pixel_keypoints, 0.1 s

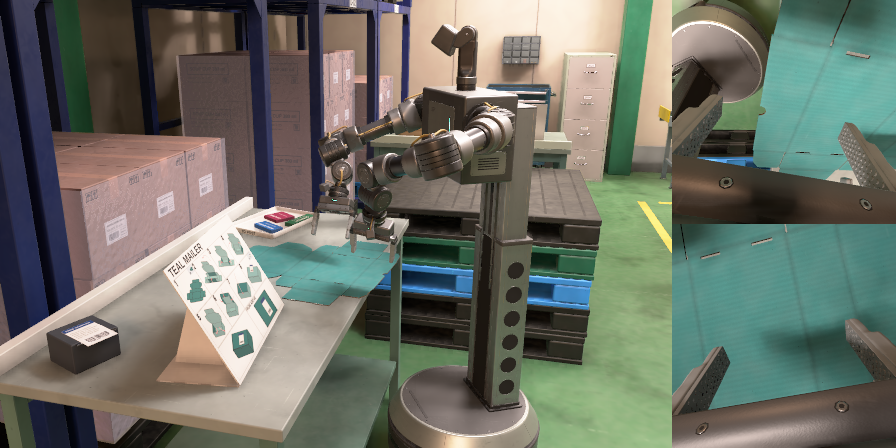R -18 31 2051, -18 96 -19, -93 -10 37, 110. L 109 87 1861, 0 80 60, -92 -23 32, 110. Base. Camera 1589, -1 -95 -30

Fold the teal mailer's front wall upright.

R498475493503530494478525487 L537500503515538505555555505 B500500500
